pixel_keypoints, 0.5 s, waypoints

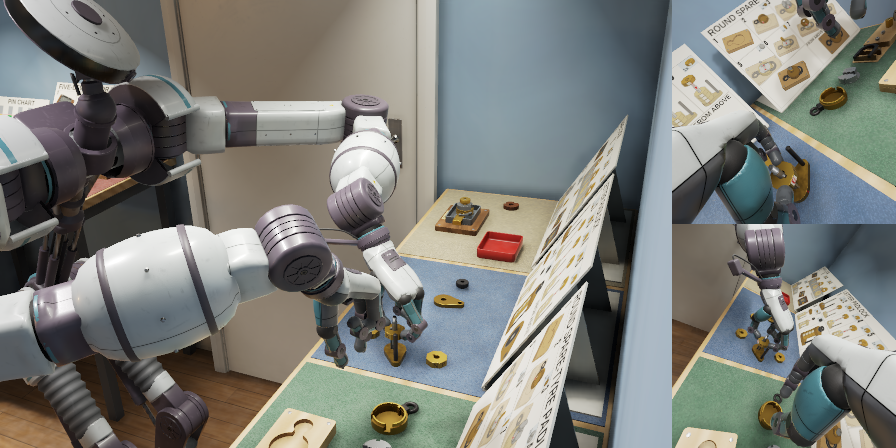R 23 187 996, 7 91 41, 67 -34 66, 11, tips 21 36 153, 23 80 155, 8 55 93. L 114 204 1231, 7 92 39, -68 -25 69, 17, tips 25 -32 133, 26 -83 135, 9 -56 79. Camera 726, -5 -91 -40

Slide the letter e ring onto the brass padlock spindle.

R510579500506692499522676501t500500500i500500500m501500500 L558586505556667500564674509t501490496i502511496m500500500
